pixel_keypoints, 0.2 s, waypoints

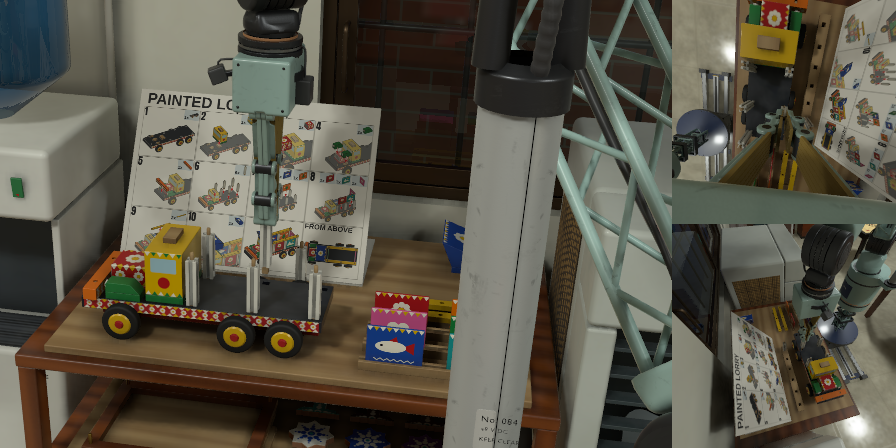R -103 -22 1459, -5 91 41, 15 -40 91, 4. Camera 756, 4 -92 -40

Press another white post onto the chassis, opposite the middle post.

R432369502429487503432480500
